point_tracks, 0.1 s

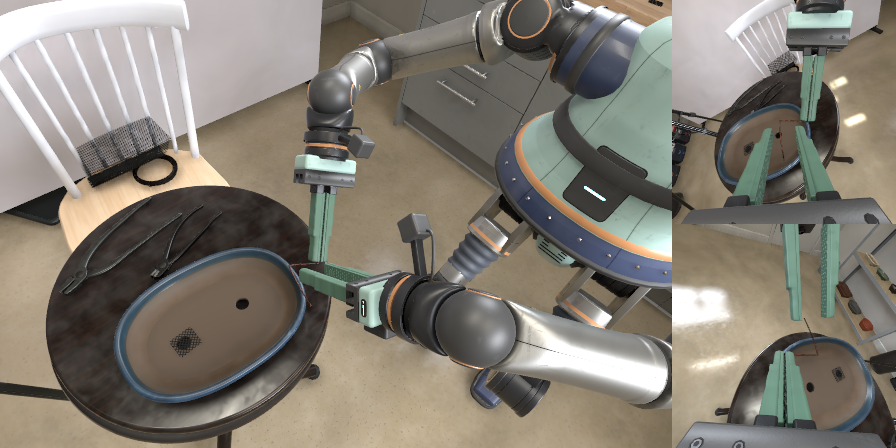R -26 42 628, -9 99 7, -87 -4 -50, 1. L -20 65 558, -63 -12 77, 78 -12 62, 29. Camera 655, 8 -61 -79
0: (324.2, 169.4, 0.620)
1: (323.6, 252.0, 0.633)
2: (310.8, 251.8, 0.622)
10: (386.1, 296.2, 0.466)
11: (334.1, 269.3, 0.573)
12: (303.8, 276.5, 0.543)

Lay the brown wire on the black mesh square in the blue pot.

0: (301.0, 179.3, 0.614)
1: (300.2, 262.5, 0.626)
2: (287.0, 262.2, 0.618)
10: (419.7, 324.9, 0.431)
11: (361.7, 288.5, 0.542)
12: (322.3, 300.0, 0.504)
